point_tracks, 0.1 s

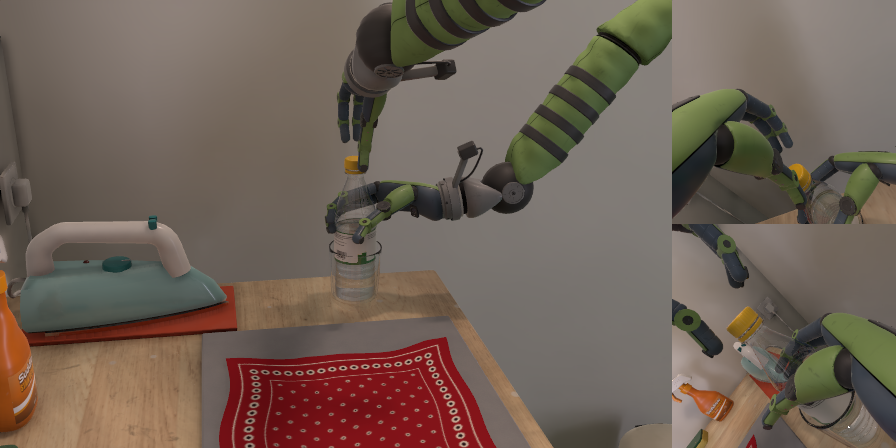R 18 6 1073, -74 47 -49, -65 -30 70, 46, tips 15 11 148, 23 73 144, 7 71 145. L 31 -110 1058, -9 74 66, 22 66 -71, 53, tips 15 -7 146, 23 -74 144, 6 -75 144. Camera 543, 1 -93 -38
0: (405.0, 190.2, 1.132)
1: (363.2, 234.3, 1.050)
2: (332.7, 220.3, 1.097)
3: (0.015, 0.011, 0.148)
4: (0.023, 0.073, 0.144)
5: (0.007, 0.071, 0.145)
10: (366.8, 71.9, 0.979)
11: (363.2, 161.3, 1.032)
12: (350.7, 131.2, 1.084)
13: (0.015, -0.007, 0.146)
14: (0.023, -0.074, 0.144)
15: (0.006, -0.075, 0.144)

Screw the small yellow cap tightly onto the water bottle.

0: (404.9, 191.2, 1.133)
1: (359.7, 233.6, 1.056)
2: (335.9, 222.9, 1.092)
3: (0.015, 0.027, 0.149)
4: (0.021, 0.054, 0.140)
5: (0.007, 0.067, 0.144)
10: (365.6, 82.9, 0.986)
11: (361.9, 171.3, 1.039)
12: (348.2, 141.1, 1.091)
13: (0.015, -0.006, 0.146)
14: (0.023, -0.075, 0.144)
